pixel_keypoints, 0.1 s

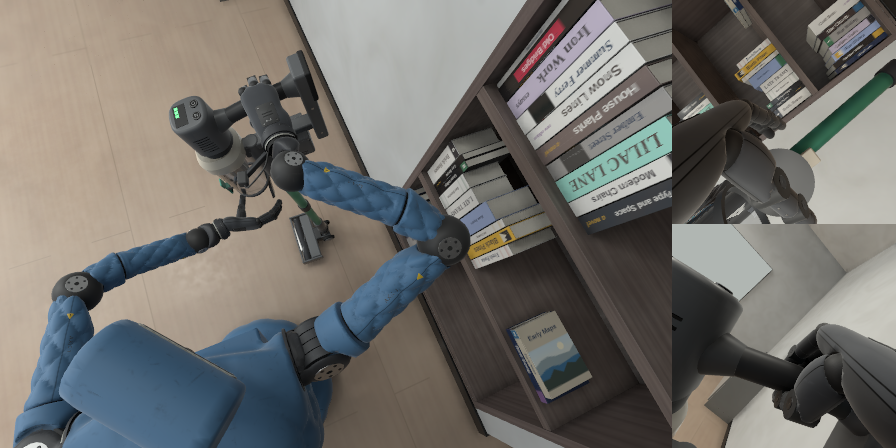R -169 -256 715, -23 -44 87, -29 -82 -49, 2, tips 16 35 120, 24 54 123, 6 53 121, -13 53 119. L -234 -76 1070, 34 -87 36, -93 -37 -2, 96, tips 17 13 122, 29 -106 123, 6 -107 125, -18 -107 121. Camera 1776, 8 -30 -95

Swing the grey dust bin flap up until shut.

R420327497420321495416309500t505523491i499484493m500500500r500500500 L411504507410444507445465506
